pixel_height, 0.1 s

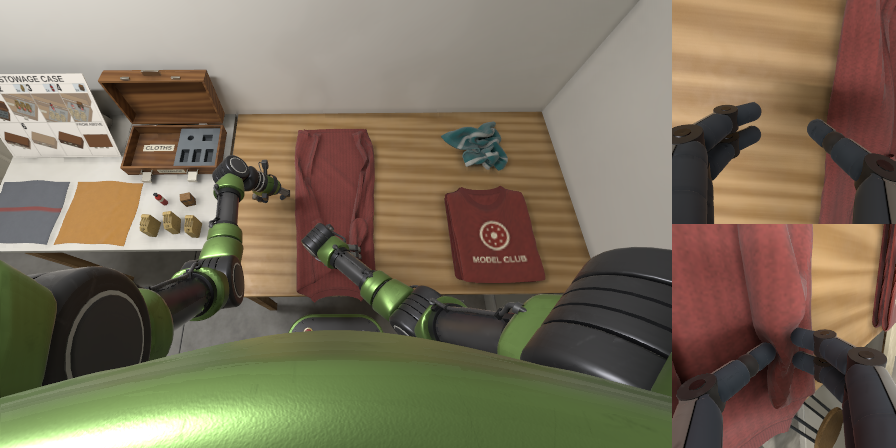R 57 982 281, 68 73 9, 73 -69 0, 13, tips 0 -16 144, 12 14 146, -12 14 146. L -213 933 474, 0 98 18, 100 0 0, 40, tips 0 29 145, 12 -28 146, -12 -28 146. Base. Head 0 68. Camera 1021, 0 93 37, 100 0 0

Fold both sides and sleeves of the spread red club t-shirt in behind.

R351254041500500506531t500485501i500516500m500516500 L272196088500500500501t500500500i500500500m500500500 B500500500 E500499
